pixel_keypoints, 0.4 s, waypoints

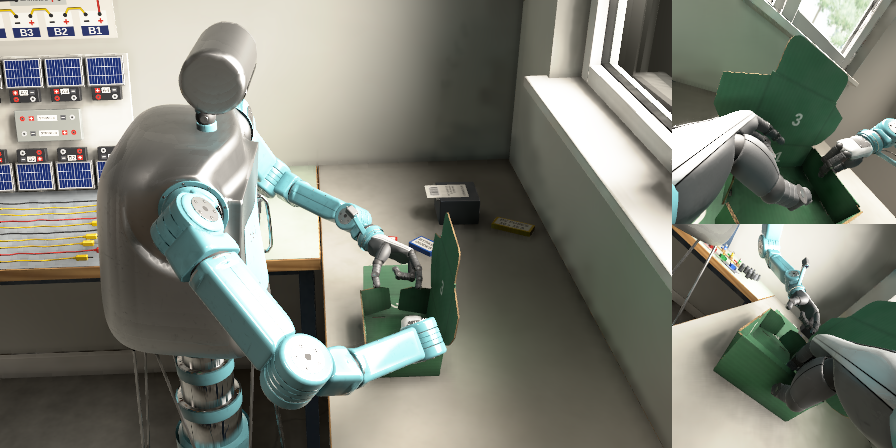R 152 269 1669, 4 70 71, 4 -71 70, 0, tips 16 40 122, 17 57 123, 6 45 63. L 134 129 1784, -5 76 -65, -100 -2 5, 51, tips 15 -2 124, 15 -92 126, 7 -43 74. Base. Camera 1898, -2 -88 -48

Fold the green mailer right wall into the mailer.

R575648502573708502573696502t505530484i505470484m500499500 L565524526550574519581577520t500500500i501500500m500500500
